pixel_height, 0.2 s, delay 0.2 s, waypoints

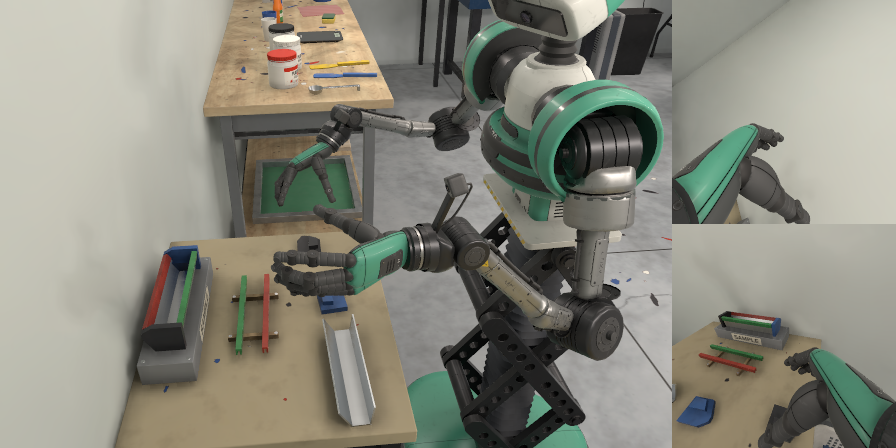R -79 672 1138, 4 80 -60, -100 -2 -9, 96, tips 15 -12 123, 21 106 124, 4 106 125, -13 107 122, -28 104 102. L -50 423 623, -92 -12 38, 39 -6 92, 96, tips 15 12 123, 21 -106 124, 4 -106 125, -13 -107 122, -28 -104 102. Base. Camera 813, -1 55 84, 100 2 0

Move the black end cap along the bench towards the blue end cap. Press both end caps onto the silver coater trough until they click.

R306198139499501497500t500500500m500498500r500500500 L303234390 B501500500
